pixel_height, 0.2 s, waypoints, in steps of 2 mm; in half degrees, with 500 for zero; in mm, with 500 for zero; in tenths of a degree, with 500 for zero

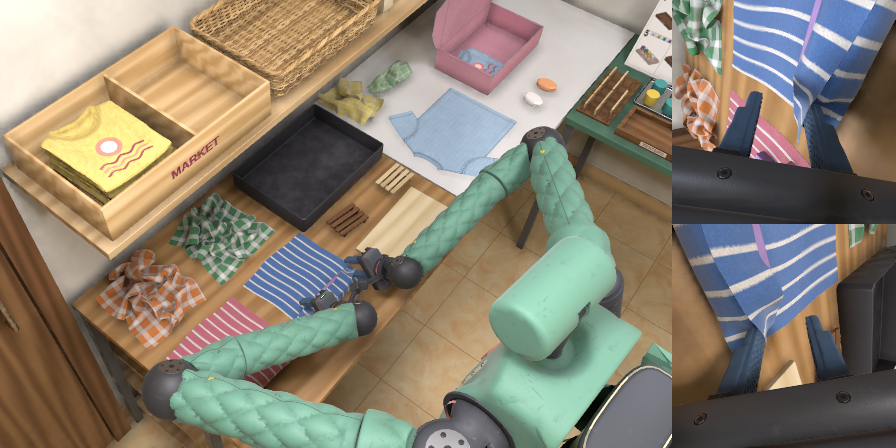R 106 1615 1083, -59 64 49, -50 -77 41, 39. L -14 1614 947, -59 64 49, 49 77 -41, 39. Base. Camera 2474, 3 80 61, 100 -4 0

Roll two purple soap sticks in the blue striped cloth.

R353267428500500500485 L308309429500500500488 B500500500
